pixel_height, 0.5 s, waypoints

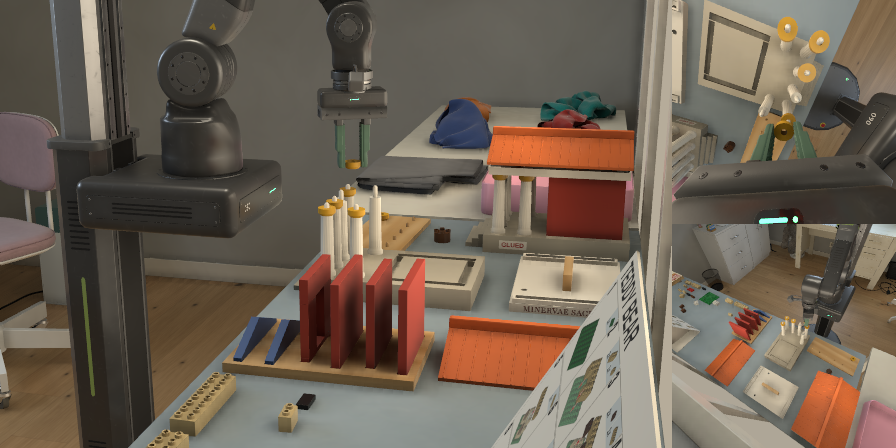R 24 323 1581, 0 100 1, -99 0 -15, 26. Base. Camera 521, 0 27 96, 100 1 0

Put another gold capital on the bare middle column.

R340174180499501500474
